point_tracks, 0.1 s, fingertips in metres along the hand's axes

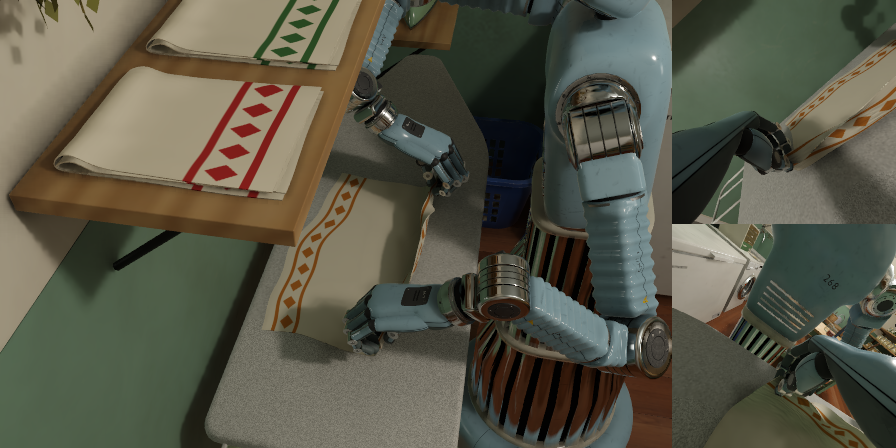R 190 -81 1356, 2 72 70, 95 21 -24, 0, tips 16 81 125, 25 97 127, 6 99 127, -11 95 122, -28 98 106. L 73 171 1101, 2 72 70, 95 20 -23, 1, tips 17 -81 125, 25 -98 127, 6 -99 126, -11 -96 122, -28 -99 106. Camera 1832, -4 -72 -69
0: (440.4, 129.1, 1.272)
1: (429.8, 179.2, 1.359)
2: (440.3, 181.2, 1.354)
3 thumb: (0.016, 0.081, 0.125)
4 index: (0.025, 0.097, 0.127)
5 middle: (0.006, 0.099, 0.127)
6 ring: (-0.011, 0.095, 0.122)
7 little: (-0.028, 0.098, 0.106)
10: (384.7, 282.5, 1.017)
11: (389.1, 335.4, 1.099)
12: (376.1, 332.2, 1.103)
13 thumb: (0.017, -0.081, 0.125)
14 index: (0.025, -0.098, 0.127)
15 middle: (0.006, -0.099, 0.126)
16 ring: (-0.011, -0.096, 0.122)
17 little: (-0.028, -0.099, 0.106)

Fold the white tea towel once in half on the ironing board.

0: (435.7, 125.4, 1.270)
1: (425.4, 175.7, 1.356)
2: (435.8, 177.8, 1.351)
3 thumb: (0.017, 0.085, 0.124)
4 index: (0.024, 0.095, 0.126)
5 middle: (0.006, 0.098, 0.126)
6 ring: (-0.011, 0.096, 0.122)
10: (378.7, 277.8, 1.015)
11: (383.0, 331.0, 1.097)
12: (370.5, 327.9, 1.102)
13 thumb: (0.017, -0.084, 0.124)
14 index: (0.024, -0.096, 0.125)
15 middle: (0.006, -0.098, 0.126)
16 ring: (-0.011, -0.097, 0.123)
